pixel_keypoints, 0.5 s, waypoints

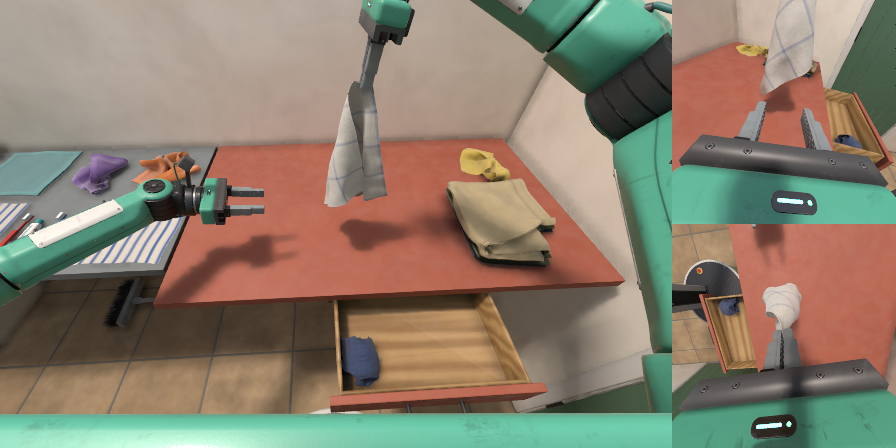R 55 -260 489, -18 68 71, -13 -74 67, 2. L -184 -55 643, 96 -1 27, 20 73 -66, 49. Base. Head 0 48. Camera 1443, 0 -67 -75

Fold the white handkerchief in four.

R551160499532290496528281503 L368464500423479500423450500 B500500500 E500500
